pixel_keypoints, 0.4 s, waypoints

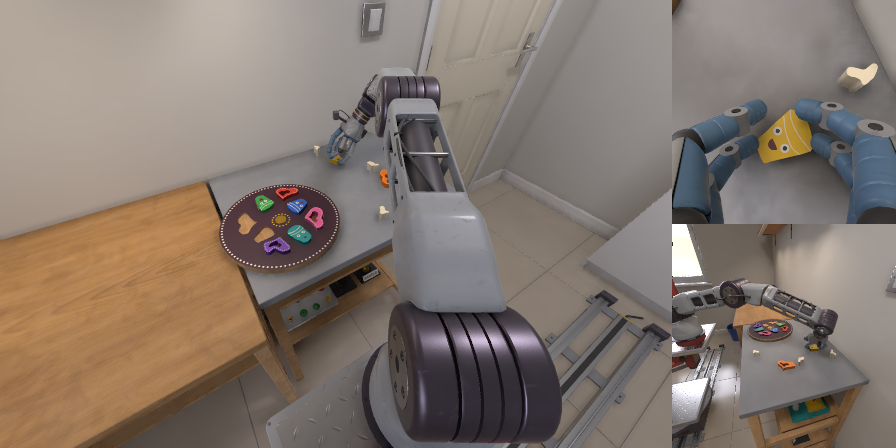R -6 -255 924, -56 66 50, -23 -70 67, 22, tips 18 -21 143, 18 17 142, -18 32 146, -18 -31 146. Camera 517, 0 -70 -72

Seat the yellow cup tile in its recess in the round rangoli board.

R516351494500400485495387503t500490503i500515505m500499501r500500501
